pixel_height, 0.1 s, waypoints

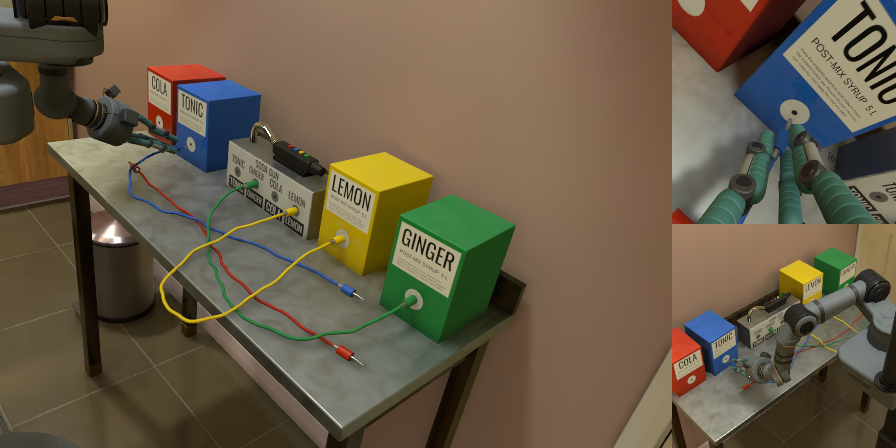R -343 540 1305, 63 47 62, 33 -88 33, 19. Camera 605, 7 47 88, 99 -15 0

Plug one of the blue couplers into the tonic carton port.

R171143067499499501491
